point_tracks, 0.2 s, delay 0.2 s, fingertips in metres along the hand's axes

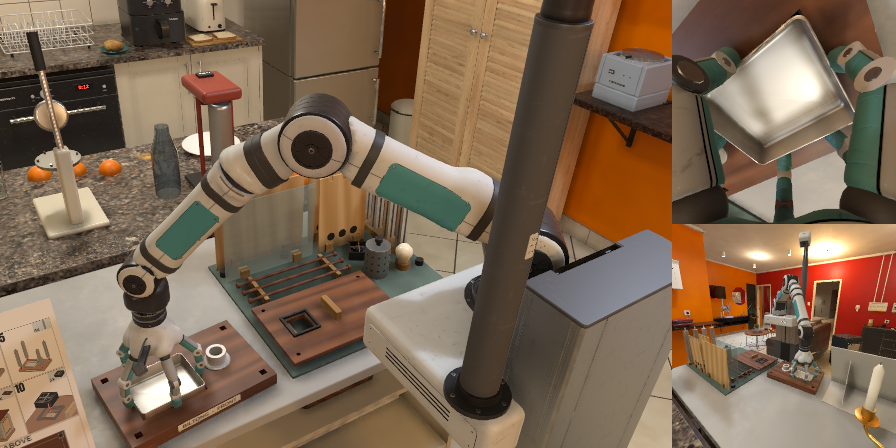R -341 295 1182, -4 85 53, -62 -44 65, 107, tips 0 -73 147, 68 -23 147, 31 46 146, -33 46 147, -70 -24 147. Base. Camera 935, 5 -85 -53
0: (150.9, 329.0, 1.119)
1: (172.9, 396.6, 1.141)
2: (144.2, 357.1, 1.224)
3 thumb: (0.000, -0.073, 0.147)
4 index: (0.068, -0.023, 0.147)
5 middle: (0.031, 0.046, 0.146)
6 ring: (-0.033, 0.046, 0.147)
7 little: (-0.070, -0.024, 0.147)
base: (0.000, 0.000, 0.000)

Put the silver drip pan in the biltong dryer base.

0: (151.2, 329.0, 1.119)
1: (175.2, 399.7, 1.135)
2: (142.4, 354.4, 1.230)
3 thumb: (0.000, -0.079, 0.146)
4 index: (0.078, -0.025, 0.147)
5 middle: (0.041, 0.057, 0.146)
6 ring: (-0.041, 0.056, 0.147)
7 little: (-0.080, -0.026, 0.147)
